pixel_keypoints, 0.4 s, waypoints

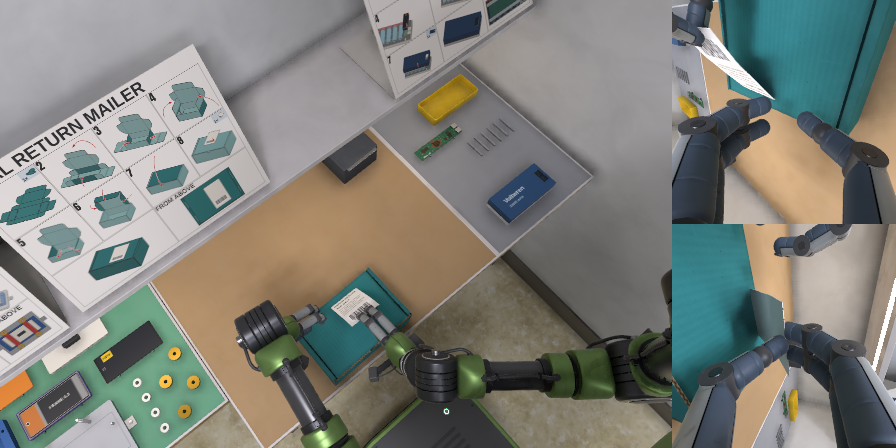R 66 199 1112, -58 -52 63, -26 -62 -74, 0, tips 0 -4 143, 12 6 147, -12 6 147. L -53 218 1134, 53 -6 84, -57 71 41, 23, tips 0 21 146, 12 -20 146, -12 -20 147. Base. Camera 2052, -4 -41 -91

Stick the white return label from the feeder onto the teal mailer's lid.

R568698515535654525533646528t500515493i500476486m500477487 L474629531498621528510602528t500500500i500500500m500500500 B500500500
